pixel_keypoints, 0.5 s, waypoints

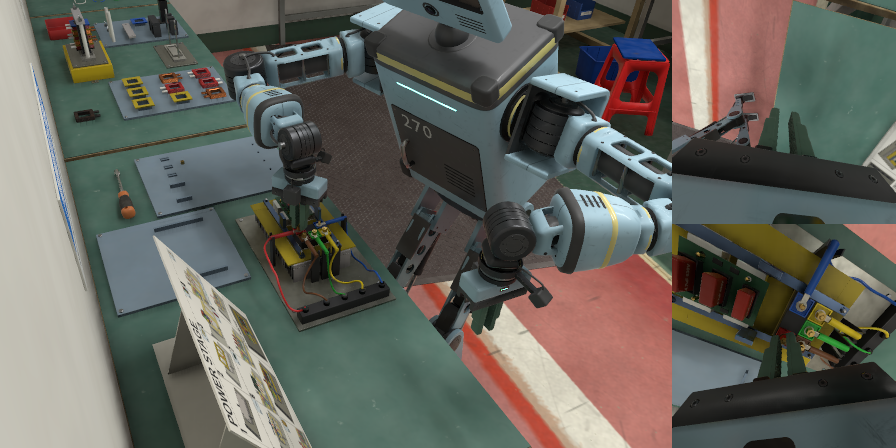R -82 -3 1333, -4 80 60, 91 28 -31, 9. L 258 176 1045, -4 79 61, -91 22 -35, 15. Base. Camera 911, 3 -79 -61

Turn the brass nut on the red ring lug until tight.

R463429500463492502463500497 L659573499637652500653643500 B500500500
